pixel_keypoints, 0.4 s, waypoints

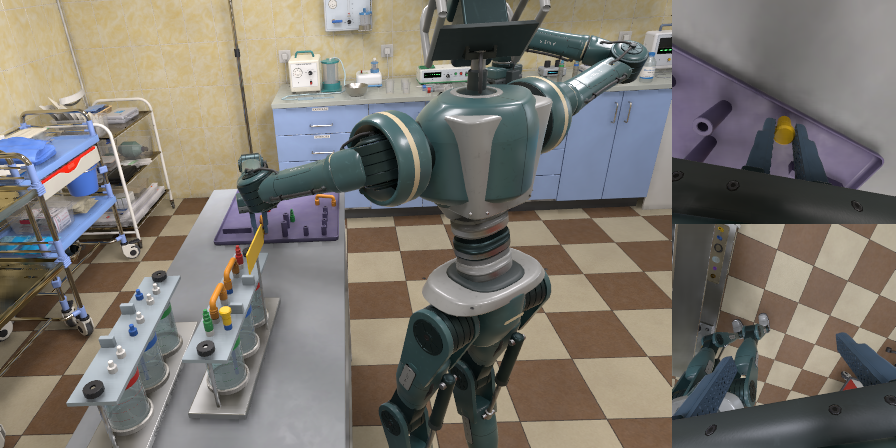R 472 -333 1434, 5 89 46, 83 -29 47, 110. L -227 17 1493, 6 89 46, -96 17 -21, 20. Base. Camera 731, -5 -89 -46

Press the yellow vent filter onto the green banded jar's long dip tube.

R665264500 L390441389394503395401500392
